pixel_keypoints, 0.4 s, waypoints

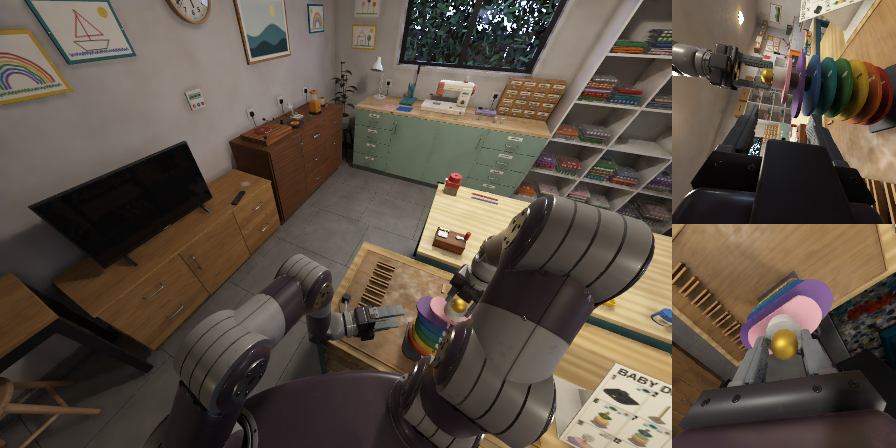R 347 225 629, -1 73 68, 63 53 -57, 47. L 175 270 651, 99 -10 11, -1 73 68, 70. Base. Camera 946, 0 -72 -69

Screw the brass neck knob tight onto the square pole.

R640582499617612483626623519 L519646500 B500500500
